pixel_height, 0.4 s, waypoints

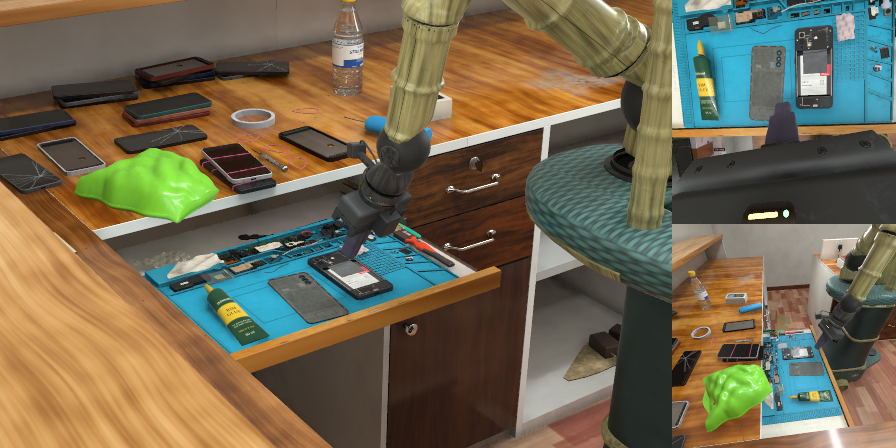R 30 768 1554, -32 89 34, 73 0 68, 0. Camera 869, 0 42 91, 100 -1 0

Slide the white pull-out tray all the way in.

R368293060506498505501
